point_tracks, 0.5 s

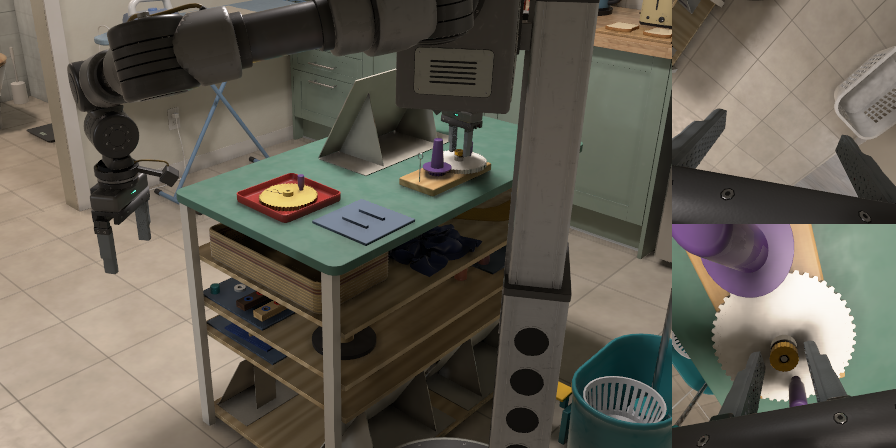R 343 -206 2182, 1 90 44, -63 -33 70, 40. L -348 42 1318, 1 90 44, -23 43 -87, 110. Base. Camera 846, -1 -90 -44
0: (461.3, 106.9, 2.129)
1: (466.9, 151.5, 2.161)
2: (450.7, 145.7, 2.203)
10: (117.8, 181.9, 1.265)
11: (108.5, 266.5, 1.261)
12: (144.5, 231.0, 1.374)
base: (0.000, 0.000, 0.000)

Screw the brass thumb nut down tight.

0: (461.2, 106.9, 2.129)
1: (461.4, 149.6, 2.175)
2: (456.0, 147.6, 2.189)
10: (117.8, 182.0, 1.265)
11: (108.6, 266.6, 1.261)
12: (144.5, 231.1, 1.374)
